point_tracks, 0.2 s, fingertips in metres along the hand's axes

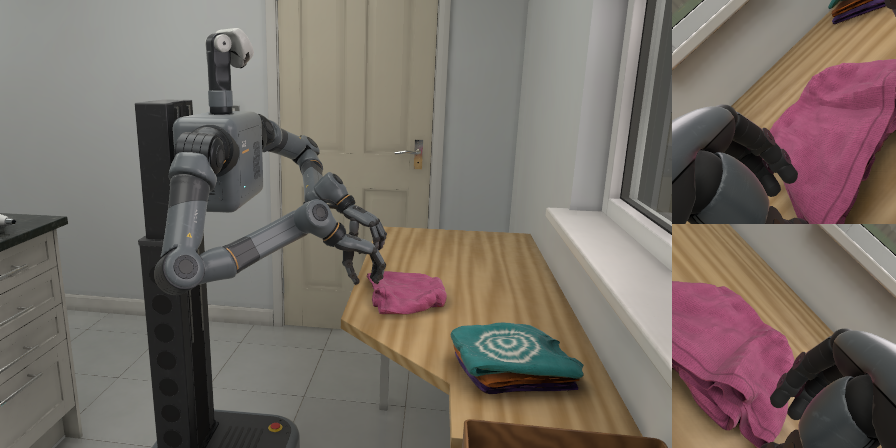R 75 138 1489, 17 95 28, 97 -20 11, 30, tips 17 24 124, 26 69 125, 6 70 124, -15 70 121. L 94 74 1715, 13 97 18, -90 4 44, 29, tips 16 -24 123, 26 -70 125, 6 -70 124, -15 -70 121. Base. Camera 614, 0 -97 -26
0: (356.6, 232.7, 1.455)
1: (354.6, 278.1, 1.486)
2: (373.0, 274.1, 1.491)
3 thumb: (0.017, 0.024, 0.124)
4 index: (0.026, 0.069, 0.125)
5 middle: (0.006, 0.070, 0.124)
6 ring: (-0.015, 0.070, 0.121)
10: (361.5, 208.5, 1.693)
11: (359.0, 247.9, 1.725)
12: (374.1, 247.6, 1.704)
13 thumb: (0.016, -0.024, 0.123)
14 index: (0.026, -0.070, 0.125)
15 middle: (0.006, -0.070, 0.124)
16 ring: (-0.015, -0.070, 0.121)
base: (0.000, 0.000, 0.000)

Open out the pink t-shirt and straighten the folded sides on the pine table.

0: (359.3, 233.5, 1.455)
1: (356.8, 278.9, 1.486)
2: (375.3, 275.2, 1.491)
4 index: (0.025, 0.070, 0.125)
5 middle: (0.006, 0.069, 0.124)
6 ring: (-0.015, 0.069, 0.121)
10: (362.0, 209.7, 1.692)
11: (359.2, 249.0, 1.725)
12: (374.4, 248.7, 1.704)
14 index: (0.025, -0.069, 0.125)
15 middle: (0.006, -0.069, 0.124)
16 ring: (-0.014, -0.069, 0.121)
